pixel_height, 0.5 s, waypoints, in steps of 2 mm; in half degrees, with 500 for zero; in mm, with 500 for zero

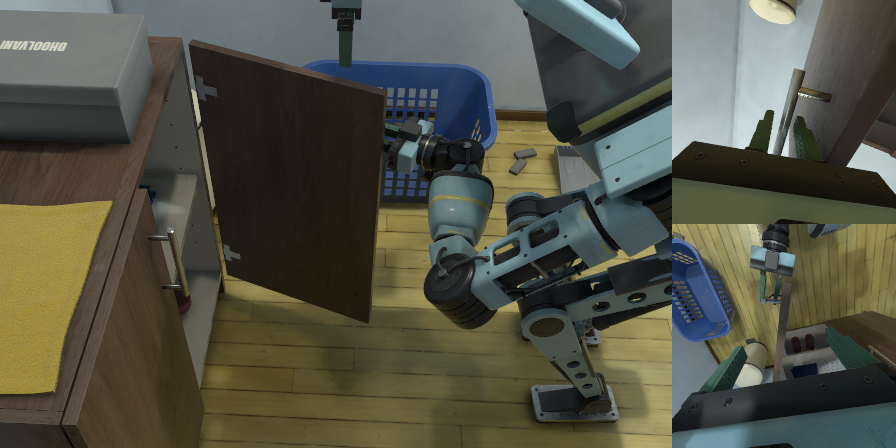R 24 736 1073, 0 100 0, -5 0 -100, 110. L 64 975 1110, -89 2 45, -45 0 -89, 29. Camera 1628, 1 75 66, 100 -1 0

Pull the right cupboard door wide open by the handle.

R346038446 L393139327501499500501
